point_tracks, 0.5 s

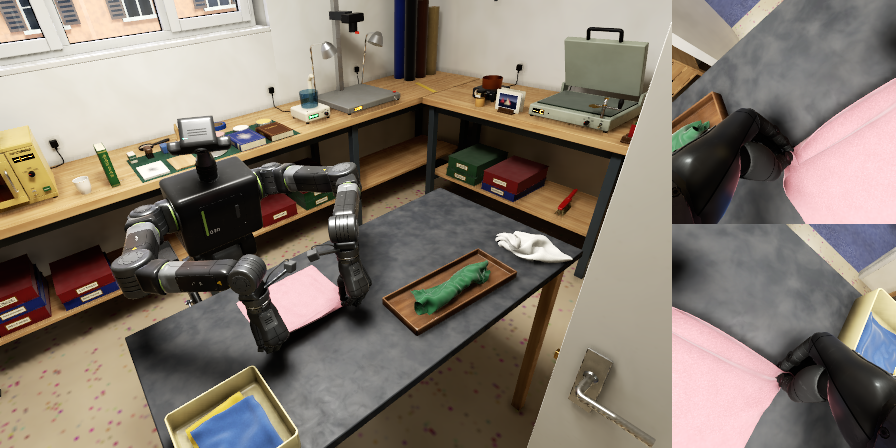R -154 289 1012, -15 55 82, 56 73 -39, 0, tips 15 51 121, 24 55 127, 3 46 125, -13 47 122, -27 49 109. L 21 208 1111, -23 59 77, -56 -73 39, 0, tips 16 -47 122, 21 -57 126, 4 -51 124, -12 -49 121, -27 -50 109. Base. Camera 823, -8 -84 -54
0: (275.3, 320.8, 0.913)
1: (272.1, 334.1, 1.016)
2: (276.1, 340.7, 1.008)
3: (0.015, 0.051, 0.121)
4: (0.024, 0.055, 0.127)
5: (0.003, 0.046, 0.125)
6: (-0.013, 0.047, 0.122)
7: (-0.027, 0.049, 0.109)
10: (354.1, 276.9, 1.018)
11: (340.5, 295.2, 1.115)
12: (344.6, 300.9, 1.107)
13: (0.016, -0.047, 0.122)
14: (0.021, -0.057, 0.126)
15: (0.004, -0.051, 0.124)
16: (-0.012, -0.049, 0.121)
17: (-0.027, -0.050, 0.109)
base: (0.000, 0.000, 0.000)

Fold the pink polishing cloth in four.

0: (282.3, 332.7, 0.905)
1: (277.0, 342.8, 1.009)
2: (281.0, 349.7, 1.002)
3: (0.019, 0.075, 0.107)
4: (0.019, 0.031, 0.116)
5: (0.006, 0.037, 0.119)
7: (-0.027, 0.050, 0.109)
10: (361.0, 287.4, 1.010)
11: (345.2, 302.9, 1.108)
12: (349.3, 309.0, 1.101)
13: (0.019, -0.072, 0.107)
14: (0.020, -0.035, 0.116)
15: (0.004, -0.045, 0.120)
